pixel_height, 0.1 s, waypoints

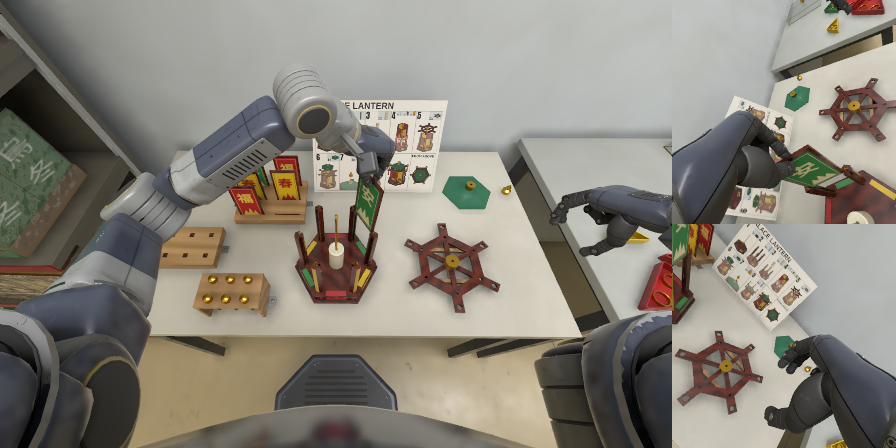R 430 416 244, -1 100 0, -26 -1 97, 52, tips 15 13 124, 24 80 125, 7 80 125, -10 41 66, -21 39 59. L 70 401 360, 3 100 2, -84 3 -54, 0, tips 15 -41 125, 16 -55 126, 7 -45 64, -10 -42 58, -22 -41 52. Base. Head 0 57. Camera 749, 0 84 54, 100 0 0

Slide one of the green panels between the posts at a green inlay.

R573233332500500500501t500500500i500499500r500500500l500500498 L369190316t501492497i501508497m500500501r500501500l501501501 B500500500 E501499
